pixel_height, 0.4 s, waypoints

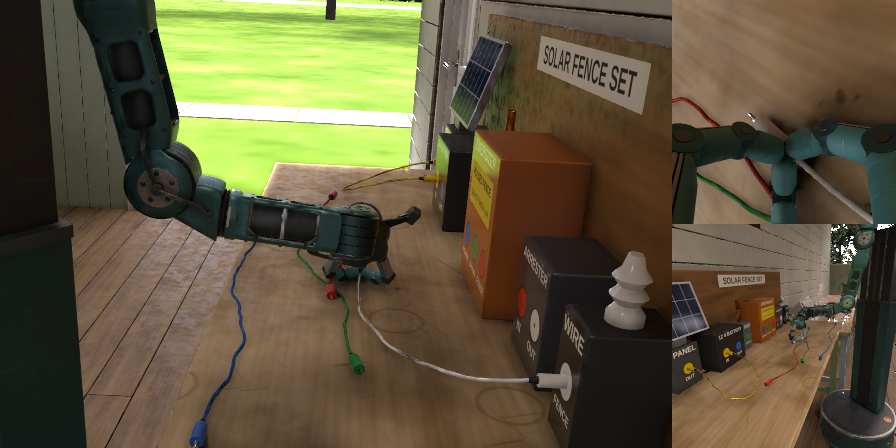R 64 460 1126, 8 79 61, -11 62 -78, 5, tips 0 -9 133, 9 5 136, -11 7 136. Base. Camera 469, 1 32 95, 100 -5 0

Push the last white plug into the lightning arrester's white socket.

R361255038500498500495t500504499i490494492m510494493 B500500500
